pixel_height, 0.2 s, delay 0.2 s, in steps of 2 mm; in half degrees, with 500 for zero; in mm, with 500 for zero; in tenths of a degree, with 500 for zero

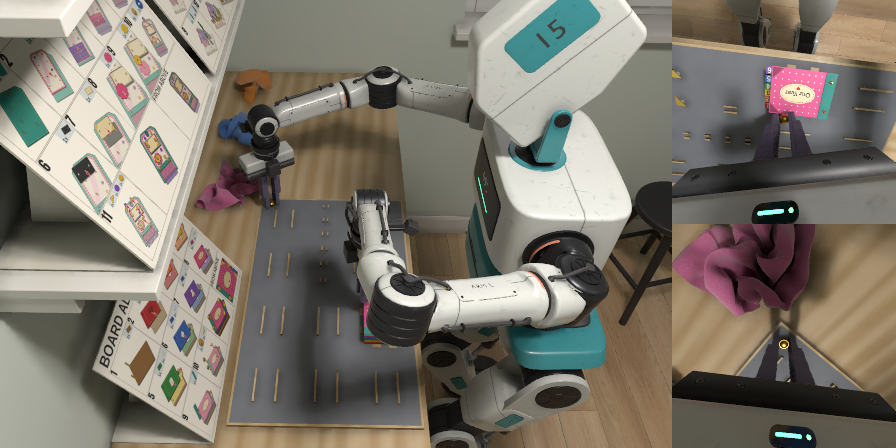R -164 1042 1116, 0 100 1, 86 0 51, 17. L 67 988 774, 0 100 0, 24 0 -97, 17. Base. Camera 1863, 0 71 70, 100 -1 0

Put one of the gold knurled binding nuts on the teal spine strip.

R270201411500500500491 L369314437499414500491 B500500500
